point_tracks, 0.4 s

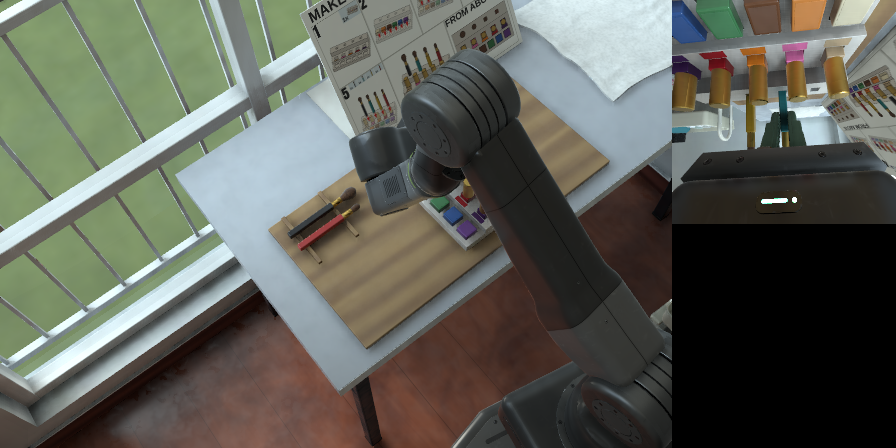R 218 -149 1354, 69 -17 71, -60 -67 43, 11. Base. Camera 1251, -10 -47 -88
0: (416.3, 145.5, 1.270)
1: (463.3, 144.5, 1.348)
2: (451.7, 133.7, 1.361)
base: (0.000, 0.000, 0.000)

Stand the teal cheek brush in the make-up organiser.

0: (416.3, 146.8, 1.273)
1: (465.1, 147.3, 1.349)
2: (449.8, 133.0, 1.366)
